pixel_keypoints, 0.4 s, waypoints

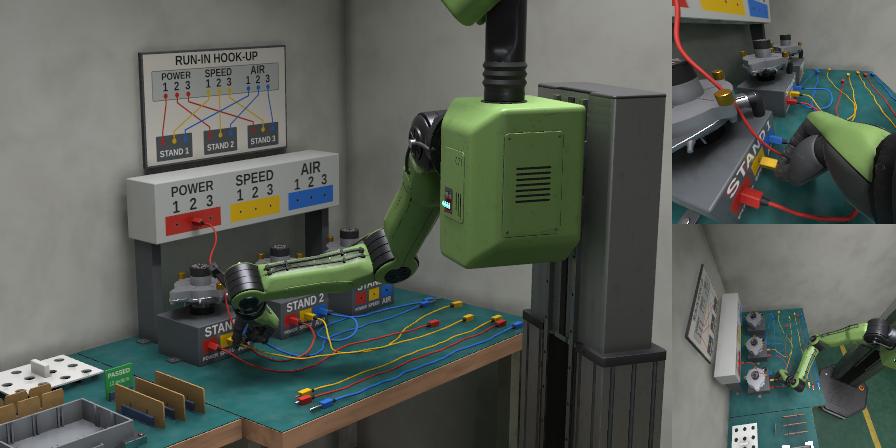R -193 239 2160, -44 74 51, 68 -10 73, 0, tips 15 38 125, 16 55 126, 6 44 72, -10 40 64. Base. Camera 733, -1 -98 -21

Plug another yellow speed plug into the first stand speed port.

R426611502399674501406672501t502517494i503482493m500500495r500501495 B500500500
